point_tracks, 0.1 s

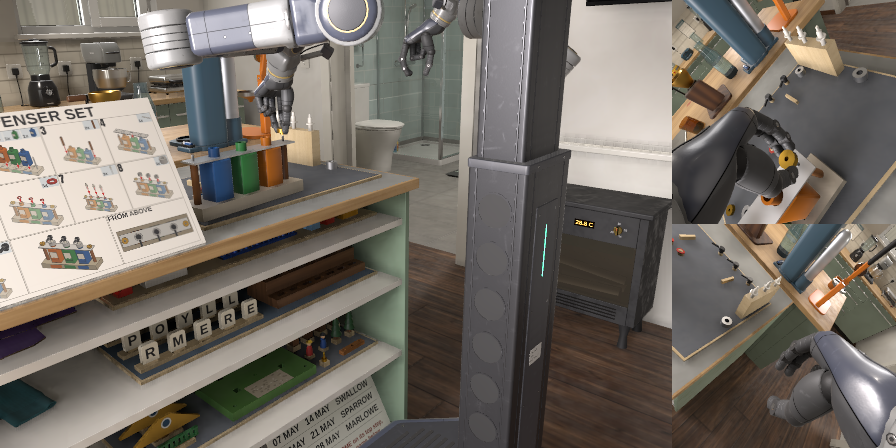R 221 -417 1546, 3 95 31, -87 -13 48, 34, tips 15 22 124, 24 72 126, 6 71 125, -10 40 66, -21 39 59. L -126 -229 1341, 4 94 33, 43 28 -86, 18, tips 15 -30 124, 25 -63 126, 7 -63 125, -10 -43 56, -22 -42 51. Base. Camera 1247, -3 -95 -32
0: (416.9, 23.2, 1.508)
1: (425.7, 69.9, 1.533)
2: (407.0, 69.9, 1.559)
3: (0.015, 0.022, 0.124)
4: (0.024, 0.072, 0.126)
5: (0.006, 0.071, 0.125)
6: (-0.010, 0.040, 0.066)
7: (-0.021, 0.039, 0.059)
10: (277.6, 74.0, 1.301)
11: (284.4, 127.4, 1.325)
12: (278.8, 125.2, 1.357)
13: (0.015, -0.030, 0.124)
14: (0.025, -0.063, 0.126)
15: (0.007, -0.063, 0.125)
16: (-0.010, -0.043, 0.056)
17: (-0.022, -0.042, 0.051)
base: (0.000, 0.000, 0.000)

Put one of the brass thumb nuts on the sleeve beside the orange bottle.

0: (417.0, 23.3, 1.508)
1: (425.8, 70.0, 1.533)
2: (407.1, 70.0, 1.559)
7: (-0.021, 0.039, 0.058)
10: (277.5, 74.1, 1.301)
11: (283.2, 127.0, 1.331)
12: (279.8, 125.7, 1.350)
13: (0.017, -0.044, 0.120)
14: (0.023, -0.055, 0.123)
15: (0.006, -0.058, 0.123)
17: (-0.021, -0.041, 0.051)
